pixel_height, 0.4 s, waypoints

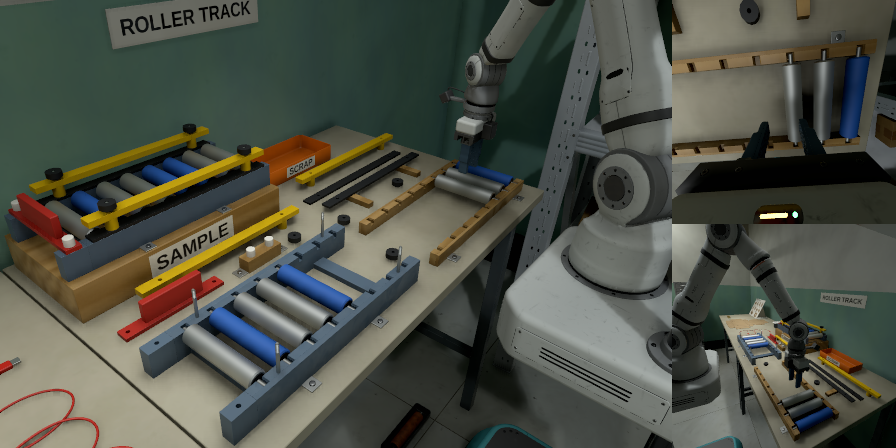R 327 524 1133, -1 100 -1, 63 1 78, 42. Base. Camera 622, 1 52 85, 100 -2 0

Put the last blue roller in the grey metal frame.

R490153084501500499499 B500500500
